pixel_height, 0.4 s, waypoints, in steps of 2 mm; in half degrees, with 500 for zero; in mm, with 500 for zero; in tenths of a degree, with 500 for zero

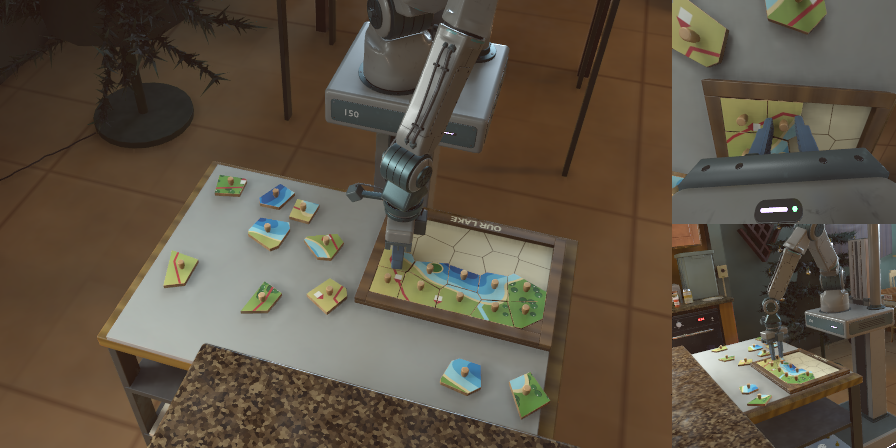R 114 1041 915, 0 100 0, 15 0 99, 30. Base. Camera 1864, 0 72 69, 100 0 0

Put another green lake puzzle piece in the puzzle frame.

R398251418501500500500 B500500500
